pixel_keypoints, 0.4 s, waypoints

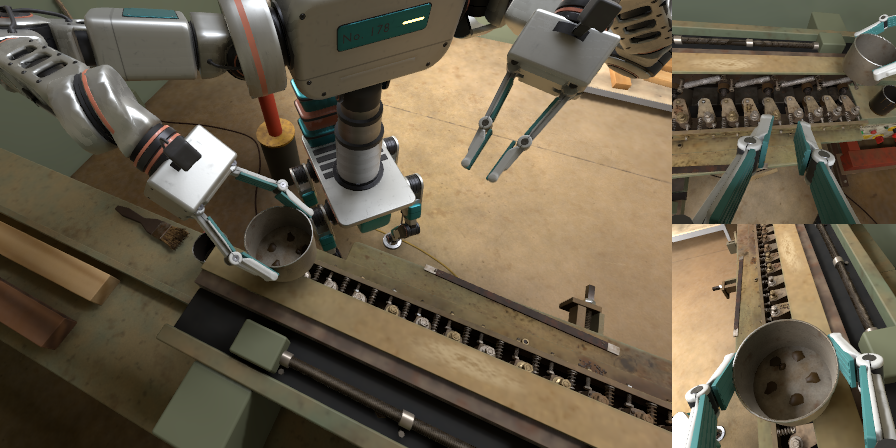R -73 23 473, 73 58 37, -41 80 -43, 94. L 203 -83 454, -47 83 29, -76 -55 34, 26. Camera 662, -4 -49 -87

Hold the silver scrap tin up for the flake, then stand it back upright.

R280477455386509458340607464 L711273495641390494671413495
